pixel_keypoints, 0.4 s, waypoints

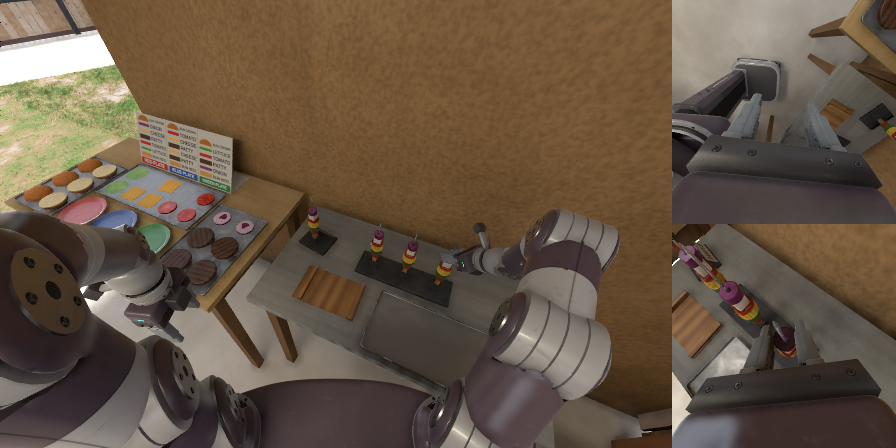R 366 100 858, -29 2 96, 91 -31 28, 31. L -308 192 539, 0 68 73, 10 -73 68, 60. Base. Camera 908, 0 -68 -73

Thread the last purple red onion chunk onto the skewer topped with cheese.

R642552500604551498619541502 L318596500 B500500500
